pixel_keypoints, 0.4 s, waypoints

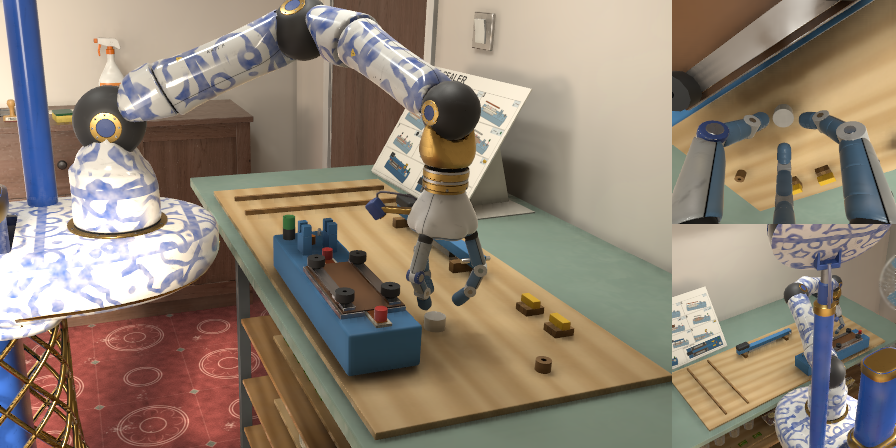R 139 95 997, -2 95 32, 65 -23 72, 40, tips 0 -28 146, 24 14 146, -24 14 146. Base. Camera 470, 2 -95 -32

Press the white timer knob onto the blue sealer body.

R605487503587620504609602501t500500500i500500500m500500500 B500500500
